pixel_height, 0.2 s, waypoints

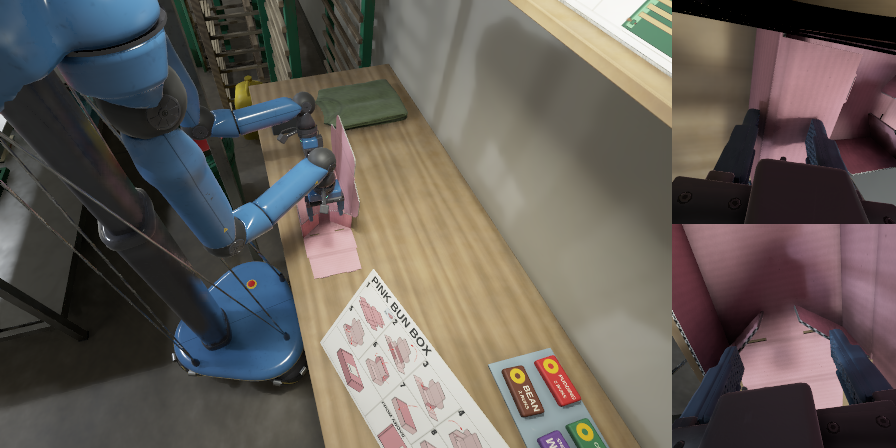R -44 888 695, 1 100 2, 97 -1 23, 84. L -93 893 894, 8 94 -33, 22 -34 -92, 46. Base. Camera 970, -1 81 59, 100 1 0

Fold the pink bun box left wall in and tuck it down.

R324216070498500501502 L312170070522500505490 B500500500
